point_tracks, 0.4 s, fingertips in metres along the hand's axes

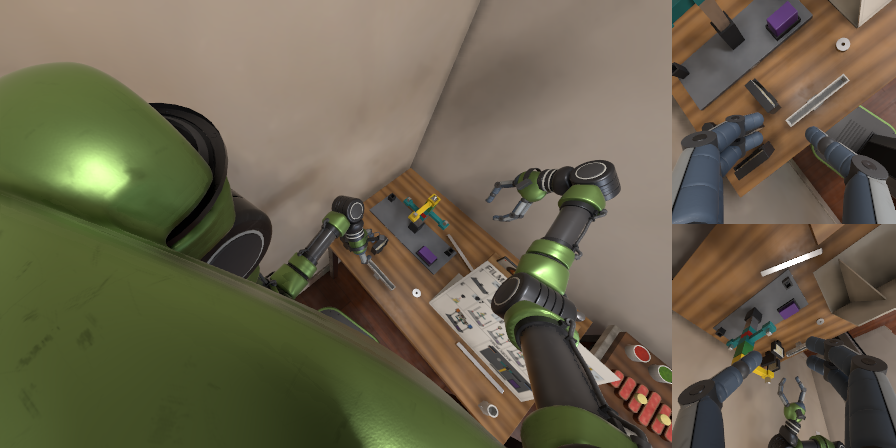R 502 -51 774, -34 48 81, 17 88 -45, 48, tips 0 -33 145, 12 32 147, -12 32 147. L 120 89 900, 40 30 86, -7 95 -29, 46, tips 0 32 145, 12 -30 146, -12 -30 146. Base. Camera 1029, 0 -43 -90
0: (532.2, 183.6, 0.678)
1: (489.6, 197.9, 0.790)
2: (499.5, 216.2, 0.759)
3 thumb: (0.000, -0.033, 0.145)
4 index: (0.012, 0.032, 0.147)
5 middle: (-0.012, 0.032, 0.147)
10: (357.2, 239.4, 0.796)
11: (367.5, 256.2, 0.890)
12: (368.2, 238.6, 0.910)
13 thumb: (0.000, 0.032, 0.145)
14 index: (0.012, -0.030, 0.146)
15 middle: (-0.012, -0.030, 0.146)
base: (0.000, 0.000, 0.000)

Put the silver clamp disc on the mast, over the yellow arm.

0: (532.4, 183.7, 0.677)
1: (486.2, 191.5, 0.801)
2: (503.5, 223.5, 0.747)
3 thumb: (0.000, -0.065, 0.148)
4 index: (0.012, 0.062, 0.149)
5 middle: (-0.012, 0.062, 0.149)
10: (357.2, 239.5, 0.796)
11: (367.6, 256.2, 0.890)
12: (368.2, 238.7, 0.910)
